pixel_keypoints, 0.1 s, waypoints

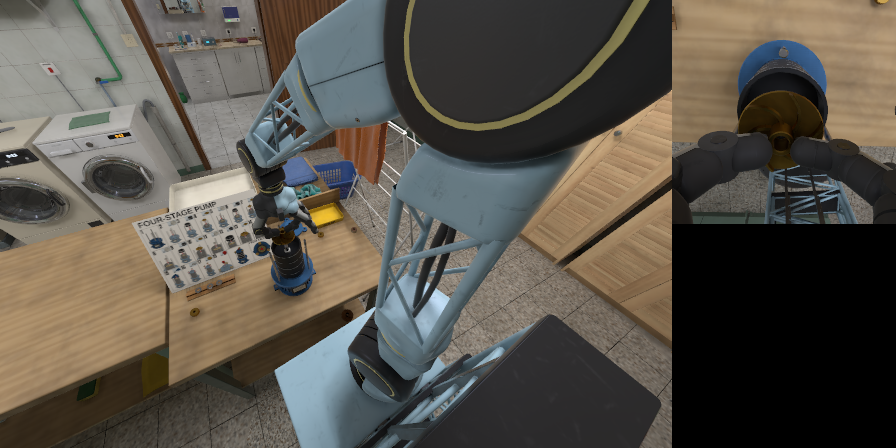R -166 24 701, -2 64 77, 91 -31 29, 13, tips 0 -21 159, 30 94 176, 0 15 161, -30 94 176. Base. Camera 1632, 0 -68 -73

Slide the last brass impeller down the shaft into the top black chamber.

R442484542445523539451520533t500508495i500501500m500488493r500500500 B500500500
